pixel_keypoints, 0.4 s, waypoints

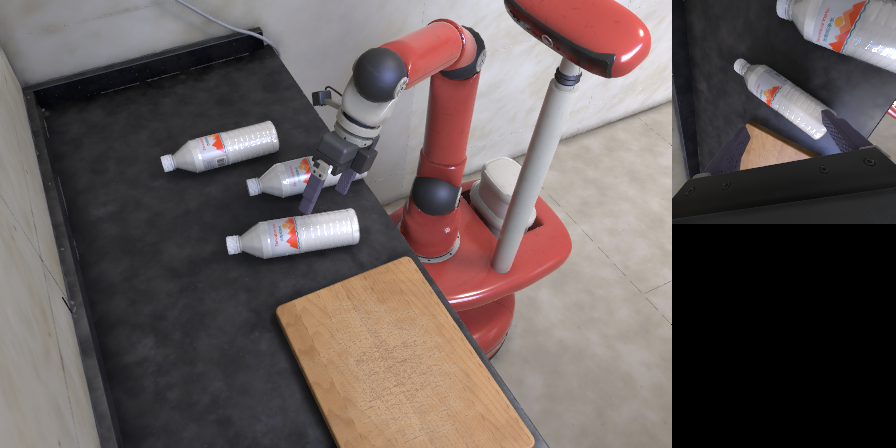R -17 -47 991, -36 75 56, 52 -33 78, 100. Camera 1635, 0 -64 -77

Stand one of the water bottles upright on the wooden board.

R521372490486491498489424494
